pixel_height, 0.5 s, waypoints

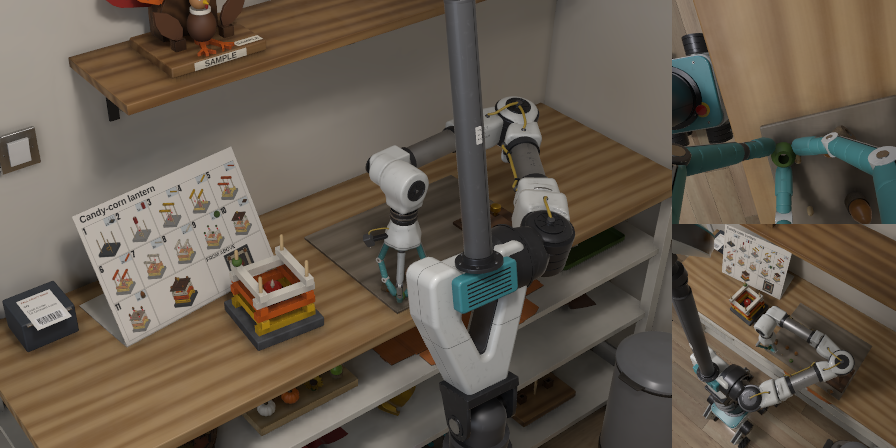R 139 1447 1817, 0 100 0, 12 0 99, 17, tips 0 -15 198, 12 7 199, -13 8 199. Base. Camera 1482, 0 57 82, 100 0 0

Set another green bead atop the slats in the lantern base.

R349257167500500500485t500508498i489494496m512493496 B500500500
